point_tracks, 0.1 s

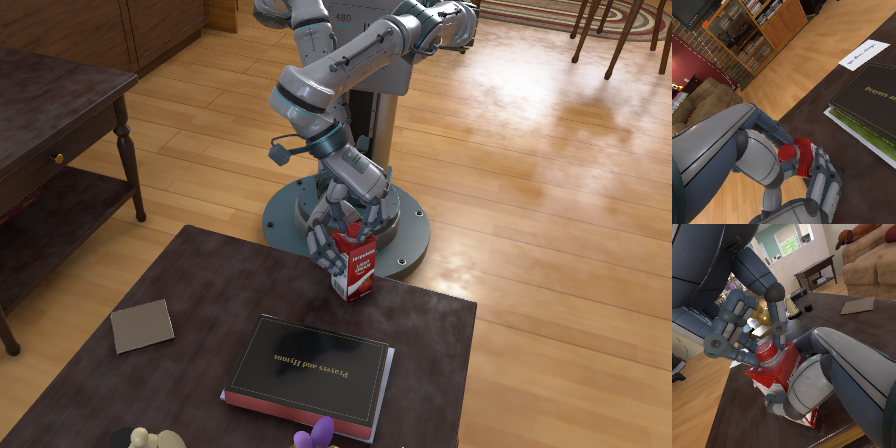R 28 54 874, 54 80 -25, -78 37 -51, 49, tips 15 14 122, 21 78 123, 4 76 124, -12 76 120, -28 74 108. L 30 8 840, -6 76 64, -92 -30 26, 19, tips 16 -29 121, 24 -62 123, 6 -64 123, -8 -29 64, -17 -31 57. Camera 683, 6 -76 -64
0: (313.3, 197.7, 0.904)
1: (368.1, 247.7, 0.892)
2: (336.1, 264.5, 0.857)
3: (0.015, 0.014, 0.122)
4: (0.021, 0.078, 0.123)
5: (0.004, 0.076, 0.124)
6: (-0.012, 0.076, 0.120)
7: (-0.028, 0.074, 0.108)
10: (361.5, 164.1, 0.763)
11: (342.8, 224.2, 0.845)
12: (365.8, 231.6, 0.835)
13: (0.016, -0.029, 0.121)
14: (0.024, -0.062, 0.123)
15: (0.006, -0.064, 0.123)
16: (-0.008, -0.029, 0.064)
17: (-0.017, -0.031, 0.057)

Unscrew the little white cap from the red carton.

0: (315.0, 197.8, 0.904)
1: (366.5, 249.5, 0.888)
2: (341.6, 262.7, 0.861)
3: (0.016, 0.032, 0.118)
4: (0.021, 0.069, 0.122)
5: (0.005, 0.062, 0.120)
6: (-0.012, 0.070, 0.119)
10: (360.6, 164.9, 0.764)
11: (346.3, 226.1, 0.845)
12: (360.1, 230.6, 0.839)
13: (0.017, -0.045, 0.116)
14: (0.023, -0.055, 0.121)
15: (0.006, -0.052, 0.119)
16: (-0.008, -0.029, 0.063)
17: (-0.016, -0.031, 0.058)
